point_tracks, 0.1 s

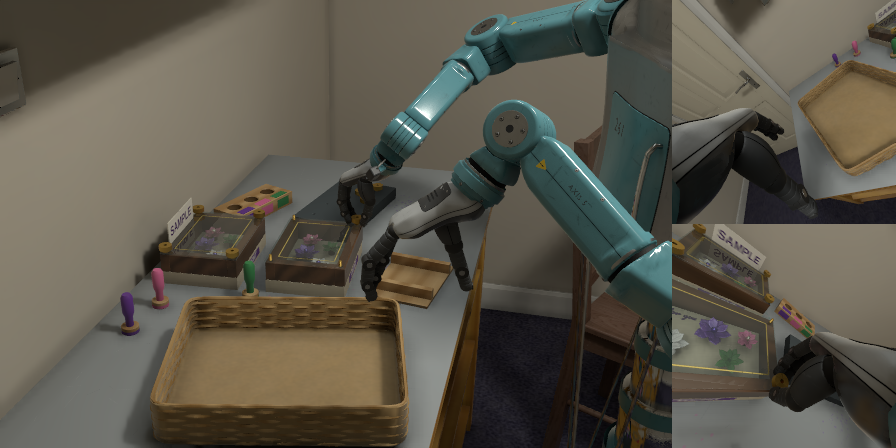R 43 -12 1663, 1 91 42, -70 -29 65, 16, tips 14 32 124, 24 62 125, 6 64 125. L 101 74 1009, 1 91 42, 100 -4 7, 96, tips 15 12 123, 21 -106 124, 4 -106 125. Base. Camera 1547, -1 -91 -42
0: (356.6, 161.3, 1.613)
1: (363.1, 219.8, 1.651)
2: (350.1, 214.7, 1.675)
3: (0.014, 0.032, 0.124)
4: (0.024, 0.062, 0.125)
5: (0.006, 0.064, 0.125)
10: (421.4, 192.7, 0.959)
11: (464.4, 281.2, 1.013)
12: (370.6, 285.3, 1.005)
13: (0.015, 0.012, 0.123)
14: (0.021, -0.106, 0.124)
15: (0.004, -0.106, 0.125)
base: (0.000, 0.000, 0.000)

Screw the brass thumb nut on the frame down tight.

0: (356.4, 160.4, 1.611)
1: (357.9, 218.6, 1.652)
2: (354.7, 214.4, 1.671)
3: (0.017, 0.051, 0.117)
4: (0.022, 0.053, 0.122)
5: (0.005, 0.054, 0.121)
10: (421.7, 192.7, 0.959)
11: (464.7, 281.2, 1.013)
12: (370.9, 285.3, 1.005)
